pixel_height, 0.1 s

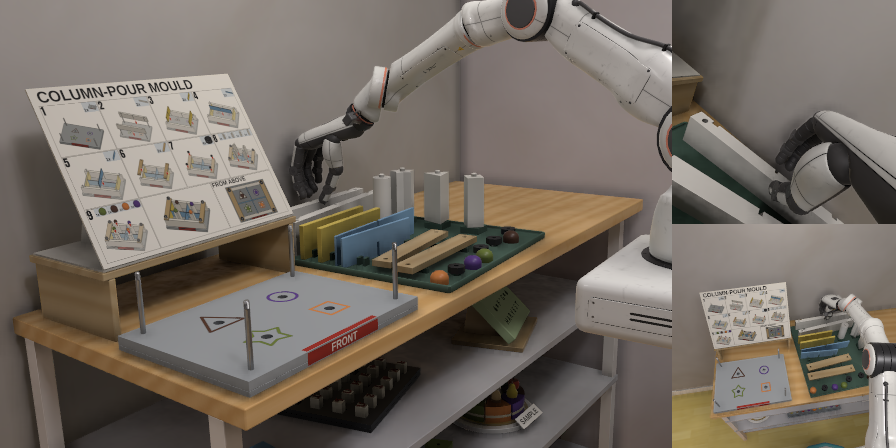R -62 329 1680, -15 98 9, -84 -18 51, 28, tips 21 42 177, 30 92 178, 6 91 178, -18 92 173, -39 95 155. Base. Camera 426, -1 23 97, 100 4 0

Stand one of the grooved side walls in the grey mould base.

R314198085500500500501t500500500m500501501l500500500
